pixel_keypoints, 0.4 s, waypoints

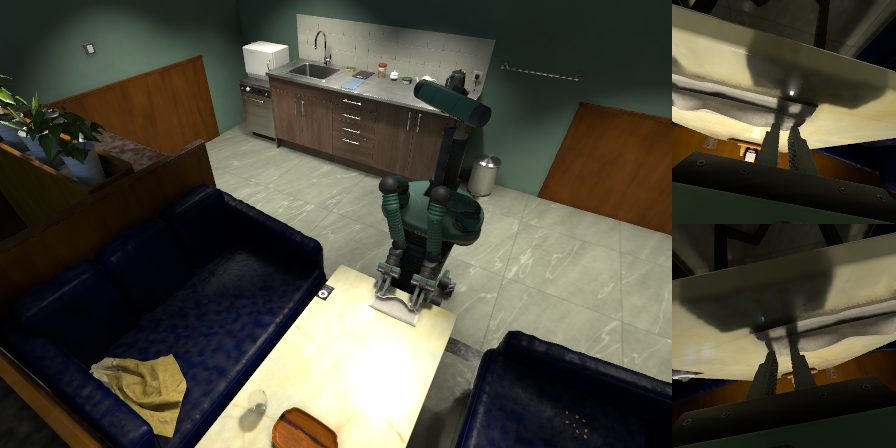R 218 338 1749, -39 90 -19, 88 31 -35, 21. L 376 393 1685, -39 90 -20, 88 31 -36, 14. Base. Camera 2131, 0 -76 -65

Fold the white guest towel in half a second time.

R551560485537591492548598489 L588581482585620485574613489 B500500500
